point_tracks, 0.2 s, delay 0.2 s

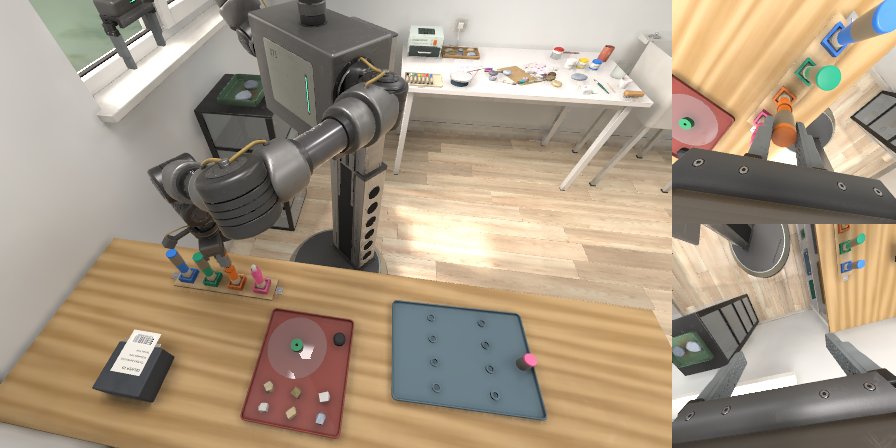R -462 -420 729, -4 58 82, -23 79 -57, 110. L -306 90 813, 2 63 78, -32 -73 60, 29. Base. Camera 1646, -2 -63 -78
0: (117.9, -9.4, 0.631)
1: (160.0, 38.6, 0.766)
2: (128.1, 63.3, 0.692)
10: (206.5, 228.9, 0.720)
11: (221.2, 249.0, 0.828)
12: (222.8, 263.3, 0.799)
base: (0.000, 0.000, 0.000)

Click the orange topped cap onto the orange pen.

0: (117.8, -9.3, 0.631)
1: (159.9, 38.7, 0.766)
2: (128.0, 63.4, 0.692)
10: (210.8, 236.5, 0.745)
11: (225.0, 259.1, 0.844)
12: (225.7, 264.9, 0.832)
